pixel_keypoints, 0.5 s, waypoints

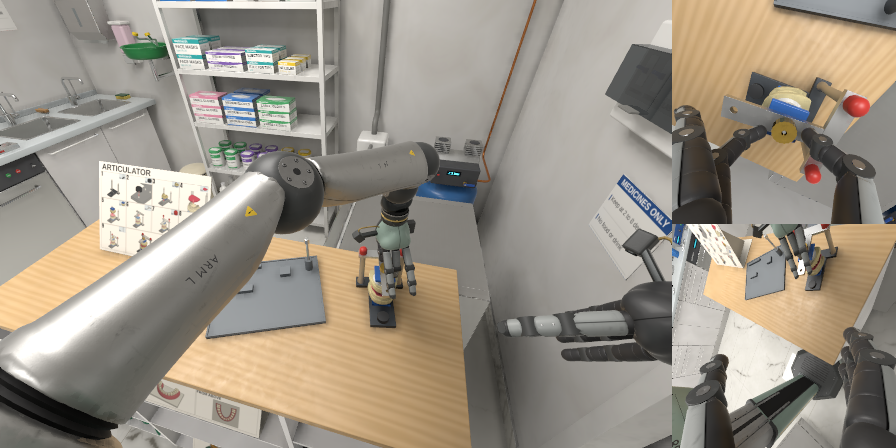R 261 135 360, -57 36 74, 82 26 51, 126, tips 0 -75 145, 23 74 147, 0 74 147, -23 74 147. L 129 104 736, 0 79 61, -23 -60 77, 39, tips 0 29 145, 23 -96 135, 0 -28 146, -23 -102 129. Base. Camera 695, 0 -78 -62

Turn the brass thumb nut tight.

R846643499 L555504499536555480563564520t500501500i500496496m500500500r500499500 B500500500
